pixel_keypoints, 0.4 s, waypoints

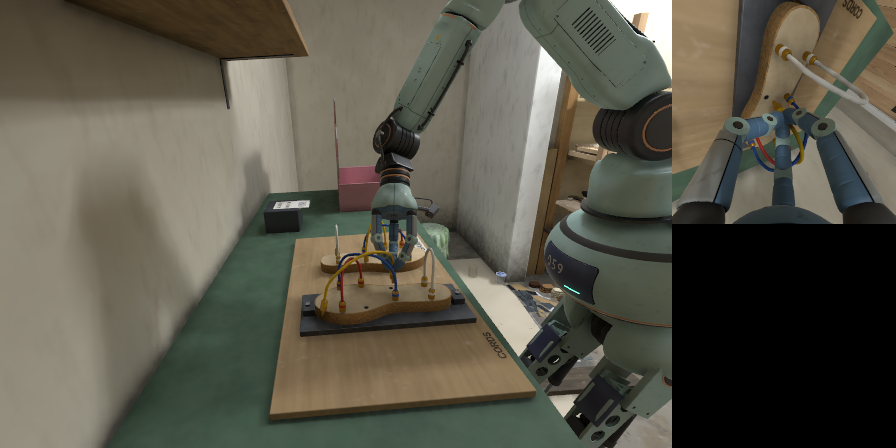R 107 70 616, -7 96 -25, -17 -26 -95, 0, tips 0 -8 145, 8 1 148, -5 1 149. Base. Camera 393, -5 -93 -36

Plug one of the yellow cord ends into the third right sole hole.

R556465504t500503499i488495494m513494493 B500500500
